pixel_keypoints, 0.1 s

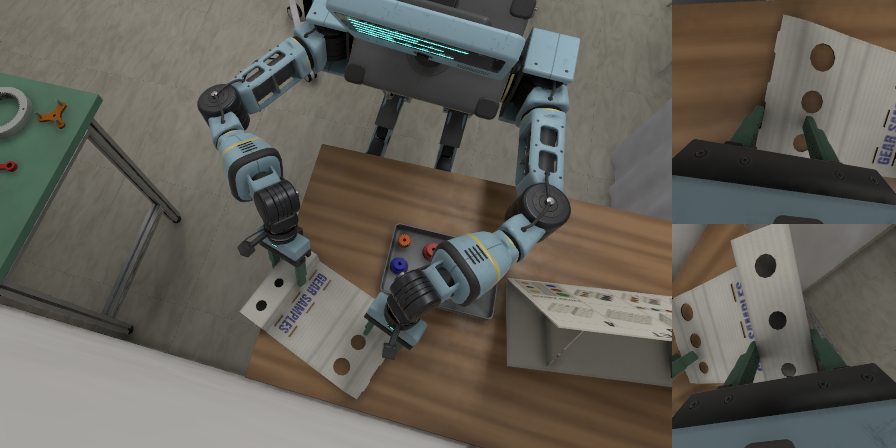R -106 109 1015, 4 73 68, -77 -41 48, 67. L 97 247 967, -21 58 79, -81 -56 19, 56. Base. Camera 1792, -3 -37 -93

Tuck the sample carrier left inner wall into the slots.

R446515501465583503441560499 L563637504530655504558687504 B500500500
